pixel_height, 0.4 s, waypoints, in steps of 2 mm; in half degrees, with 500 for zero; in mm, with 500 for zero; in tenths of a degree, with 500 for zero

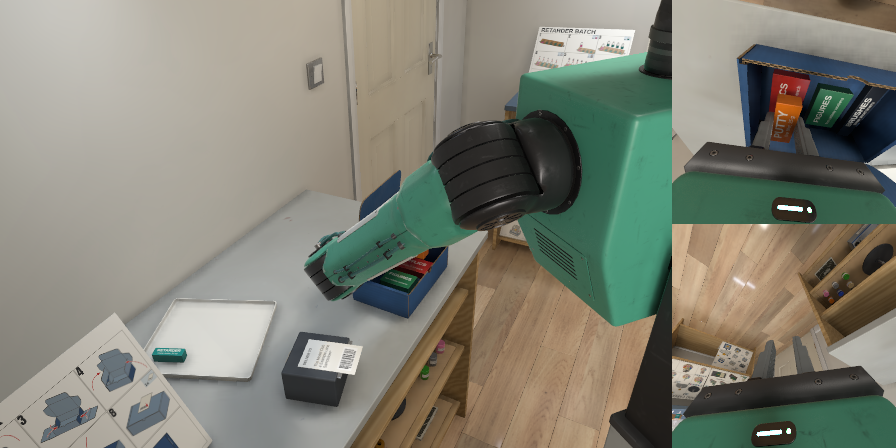R 577 711 1107, -12 92 36, -95 0 -31, 26. L 142 758 1116, -24 96 15, -55 0 -84, 29. Base. Camera 1649, -4 52 86, 100 7 0

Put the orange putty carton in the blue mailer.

R588223469500500500500 L410258429500500500494 B500500500
